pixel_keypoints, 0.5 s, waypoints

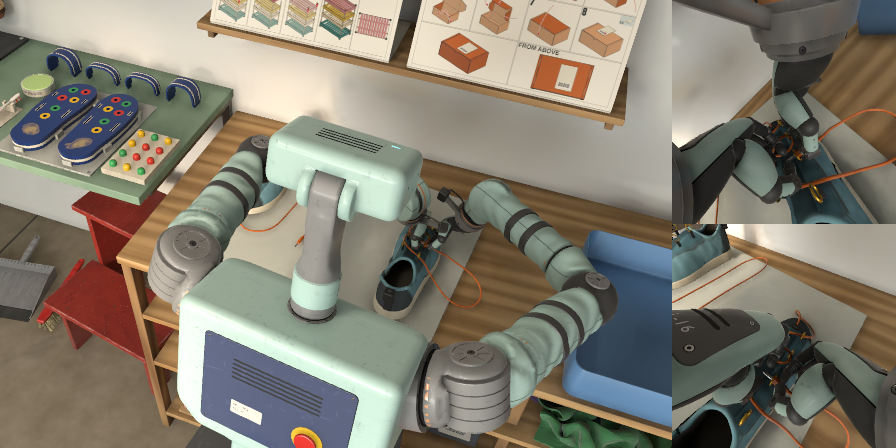R 199 53 1437, -62 74 27, 17 -21 96, 0, tips 15 31 91, 16 45 92, 6 38 52. L 177 41 1440, -1 81 59, -36 55 -76, 5, tips 15 -26 91, 15 -52 91, 6 -36 62. Base. Camera 1123, 5 -72 -70

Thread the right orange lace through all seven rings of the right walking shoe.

R627474500590537498590533502t502515491i504484488m500500500 L586459500579531502582524499t499495500i500505501m500500500 B500500500
